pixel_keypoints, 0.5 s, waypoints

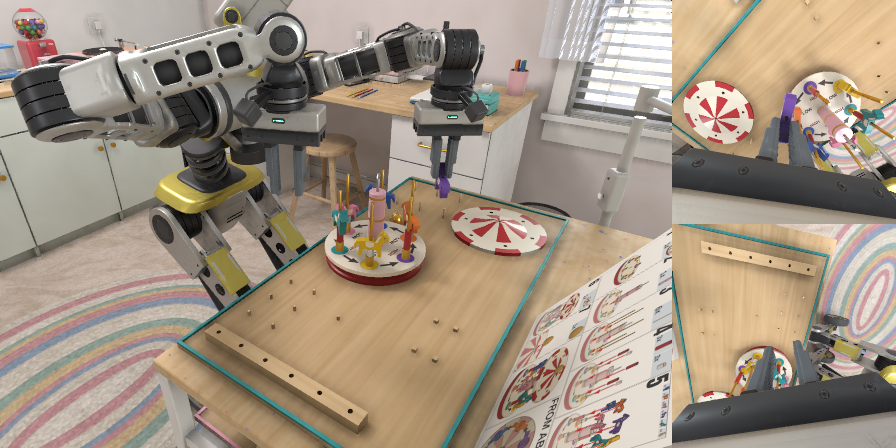R -73 -58 678, -1 87 49, -98 -11 18, 26. L 193 -97 823, 0 87 50, -100 1 -3, 13. Base. Camera 527, 0 -87 -50

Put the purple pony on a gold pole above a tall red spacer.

R447323500 L599300446584402458599407441 B500500500
